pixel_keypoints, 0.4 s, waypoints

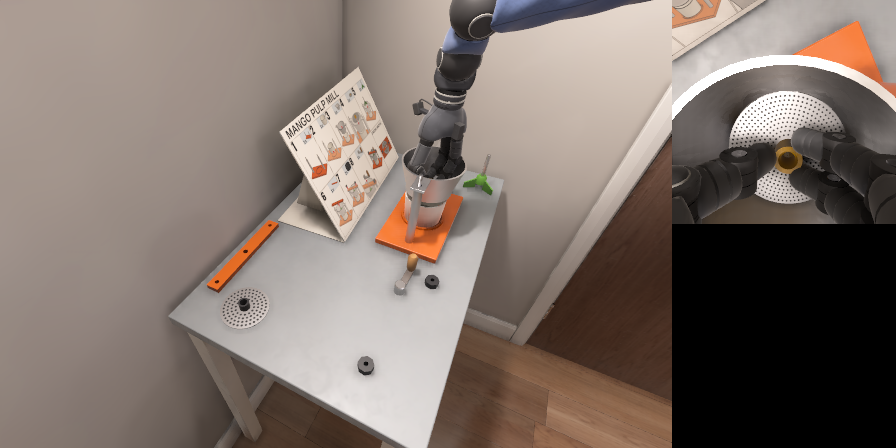R 219 -108 822, -3 74 67, 85 -33 40, 10, tips 0 -17 177, 15 15 178, -15 15 179. Base. Camera 618, -1 -74 -68

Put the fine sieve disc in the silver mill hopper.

R604359500585433498598426502t500495500i500504500m500504500 B500500500
